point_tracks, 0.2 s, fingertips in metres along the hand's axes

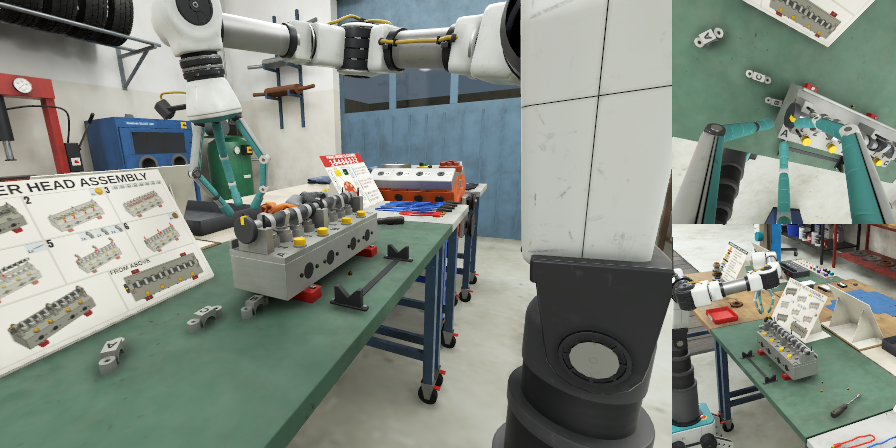R -168 -34 573, 14 91 40, 57 -40 72, 36, tips 0 -24 200, 21 12 200, -21 12 200. Base. Camera 1083, -4 -97 -23
0: (220.3, 134.2, 0.525)
1: (226.4, 209.5, 0.553)
2: (251.3, 197.9, 0.593)
3 thumb: (0.000, -0.024, 0.200)
4 index: (0.021, 0.012, 0.200)
5 middle: (-0.021, 0.012, 0.200)
base: (0.000, 0.000, 0.000)

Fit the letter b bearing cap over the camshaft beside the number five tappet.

0: (207.2, 176.5, 0.508)
1: (219.0, 251.2, 0.539)
2: (240.5, 234.5, 0.583)
4 index: (0.022, 0.012, 0.199)
